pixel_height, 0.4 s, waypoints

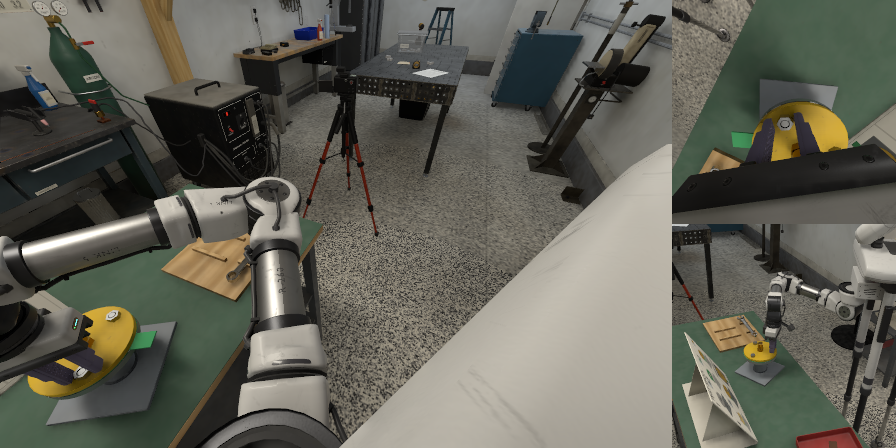R -408 443 134, 0 100 0, -89 0 -45, 29. Base. Camera 575, 0 68 73, 100 0 0

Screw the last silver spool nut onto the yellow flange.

R079369131500465500471 B500500500
